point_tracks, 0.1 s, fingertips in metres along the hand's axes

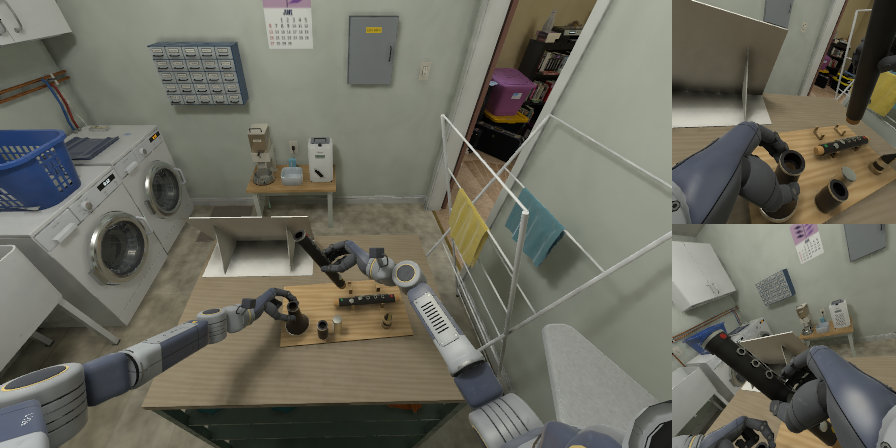R -30 106 736, -89 35 29, -8 -74 67, 22, tips 16 28 124, 21 65 126, 4 64 125, -13 63 121, -27 59 109. L -131 259 810, 77 47 43, 1 67 -74, 31, tips 15 -21 124, 23 -65 125, 6 -67 125, -10 -43 56, -22 -42 51. Base. Head -5 42. Camera 835, 0 -74 -67
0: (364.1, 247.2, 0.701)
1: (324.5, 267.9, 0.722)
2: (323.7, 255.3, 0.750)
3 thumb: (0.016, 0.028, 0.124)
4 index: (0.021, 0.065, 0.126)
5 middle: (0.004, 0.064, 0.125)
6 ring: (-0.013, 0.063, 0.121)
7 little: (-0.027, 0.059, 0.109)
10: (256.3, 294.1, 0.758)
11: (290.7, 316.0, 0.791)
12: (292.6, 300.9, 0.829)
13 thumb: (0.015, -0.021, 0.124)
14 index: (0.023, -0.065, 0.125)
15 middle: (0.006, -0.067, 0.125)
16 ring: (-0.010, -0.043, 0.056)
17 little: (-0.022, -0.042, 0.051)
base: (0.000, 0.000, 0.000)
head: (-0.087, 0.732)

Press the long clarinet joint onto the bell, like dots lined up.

0: (364.3, 247.1, 0.701)
1: (324.5, 265.4, 0.727)
2: (324.0, 257.4, 0.745)
3 thumb: (0.018, 0.077, 0.095)
4 index: (0.019, 0.033, 0.111)
5 middle: (0.005, 0.048, 0.118)
6 ring: (-0.012, 0.056, 0.119)
7 little: (-0.026, 0.057, 0.108)
10: (257.9, 291.6, 0.765)
11: (290.4, 315.5, 0.793)
12: (293.5, 304.9, 0.819)
13 thumb: (0.017, -0.042, 0.119)
14 index: (0.022, -0.056, 0.122)
15 middle: (0.006, -0.057, 0.121)
17 little: (-0.021, -0.042, 0.051)
